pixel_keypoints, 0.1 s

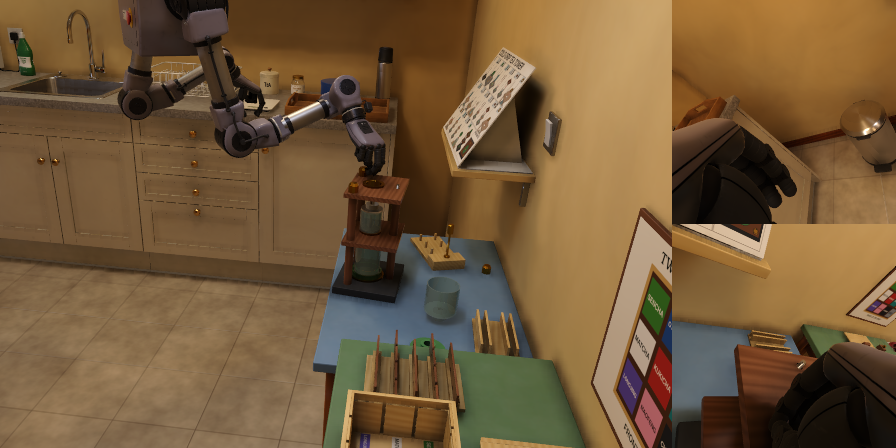R 92 -143 1549, -4 91 41, 63 34 -70, 0, tips 18 51 116, 21 57 123, 5 51 120, -12 43 56, -28 40 51. L -301 -392 2024, -5 89 45, -89 16 -42, 31, tips 15 -24 125, 23 -70 125, 5 -69 125, -11 -40 66, -27 -37 59. Base. Camera 792, 5 -91 -40

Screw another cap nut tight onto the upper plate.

R535355501528417503535422499t499483506i500499499m500514505r500500500l500500501 L414282500406334499422332501t500500500i500501500r500499500l500500499 B500500500
